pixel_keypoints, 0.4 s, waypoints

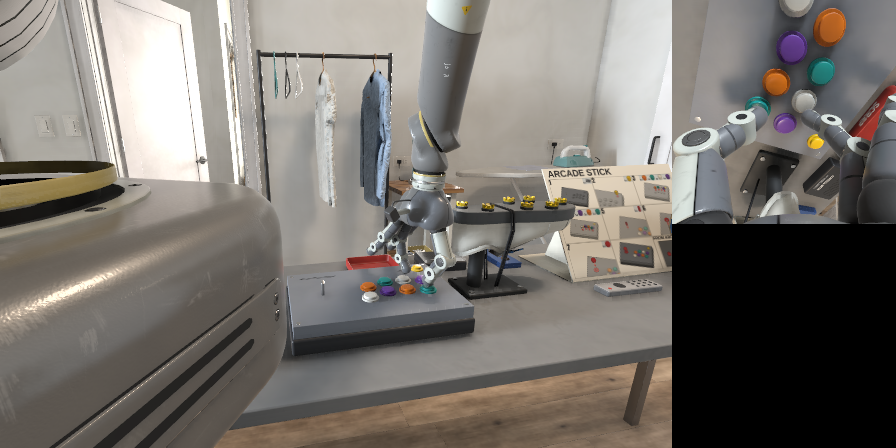R 168 95 702, -3 94 34, -54 -30 78, 39, tips 0 -31 175, 30 115 165, 0 30 178, -30 116 165. Base. Camera 377, -2 -96 -27

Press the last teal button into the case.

R586483503590574498568556505t500499501i500506495m500500500r500507494 B500500500
